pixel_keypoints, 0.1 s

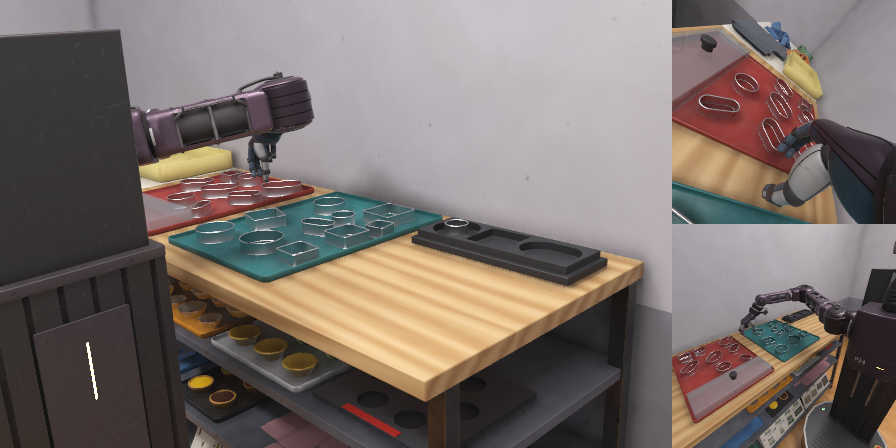R -168 -112 1572, 5 95 30, -44 -25 86, 43, tips 13 12 105, 20 67 105, 5 68 105, -8 34 56, -18 33 50. Base. Camera 428, -5 -96 -29

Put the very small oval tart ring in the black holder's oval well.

R405347500418429500403422500t500500500i500500500m500500500r500500500l500500500
